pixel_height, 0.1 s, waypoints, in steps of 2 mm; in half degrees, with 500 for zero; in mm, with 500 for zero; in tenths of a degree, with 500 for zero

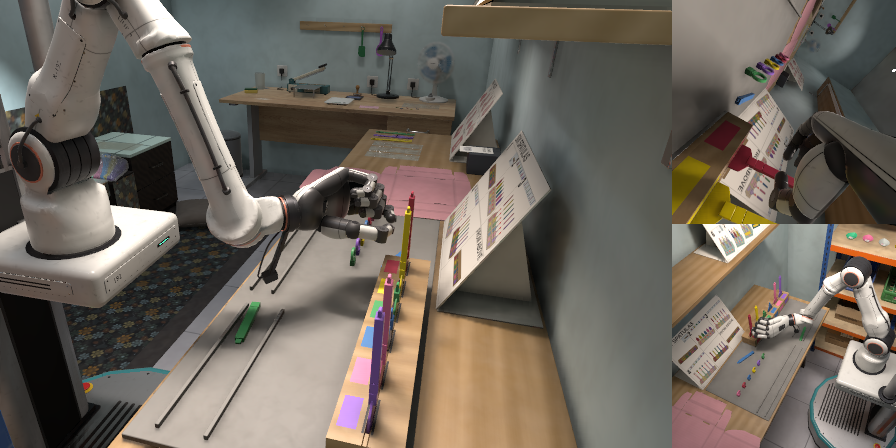R 122 357 786, 98 10 -20, 20 -6 98, 11, tips 25 44 155, 25 90 156, 9 61 105, -14 57 94, -30 56 84. Base. Camera 1315, 1 42 91, 100 -3 0

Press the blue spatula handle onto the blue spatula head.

R392222478506501509501t500500500i500500500m500499499r500500499l500500500 B500500500
